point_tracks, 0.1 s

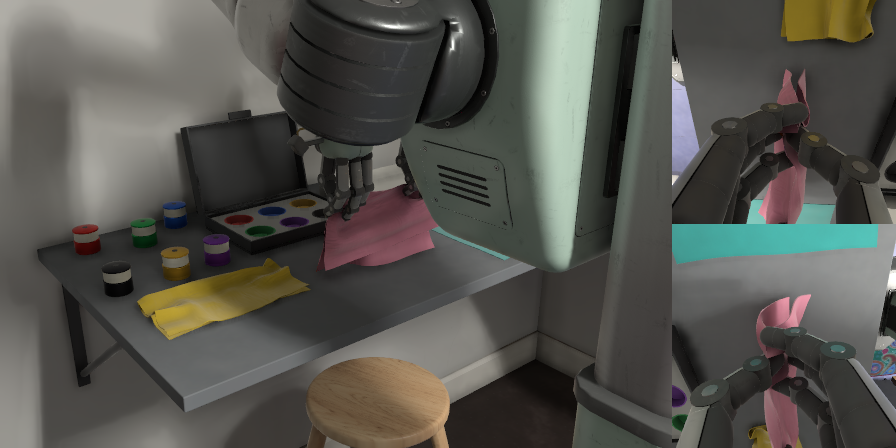R 142 -63 1188, 2 94 34, 60 26 -76, 0, tips 0 -9 144, 23 -9 141, 0 8 149, -23 -8 143. L 12 -25 1095, 3 94 34, -60 -26 76, 0, tips 0 10 144, 23 9 141, 0 -7 149, -23 8 143. Base. Camera 479, -1 -94 -35
0: (421.0, 115.3, 1.148)
1: (415.2, 184.5, 1.196)
2: (423.3, 187.1, 1.181)
3: (0.000, -0.009, 0.144)
4: (0.023, -0.009, 0.141)
5: (0.000, 0.008, 0.149)
6: (-0.023, -0.008, 0.143)
10: (340.4, 131.2, 1.054)
11: (338.6, 205.5, 1.103)
12: (346.4, 208.6, 1.088)
13: (0.000, 0.010, 0.144)
14: (0.023, 0.009, 0.141)
15: (0.000, -0.007, 0.149)
16: (-0.023, 0.008, 0.143)
base: (0.000, 0.000, 0.000)

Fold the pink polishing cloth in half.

0: (428.6, 104.7, 1.128)
1: (422.5, 175.3, 1.176)
2: (431.0, 177.9, 1.161)
3: (0.000, 0.012, 0.132)
4: (0.023, -0.010, 0.140)
5: (0.000, -0.013, 0.139)
6: (-0.023, -0.013, 0.140)
10: (348.1, 119.9, 1.033)
11: (345.5, 195.9, 1.082)
12: (353.5, 199.1, 1.067)
13: (0.000, -0.010, 0.133)
15: (0.000, 0.013, 0.140)
16: (-0.023, 0.013, 0.140)
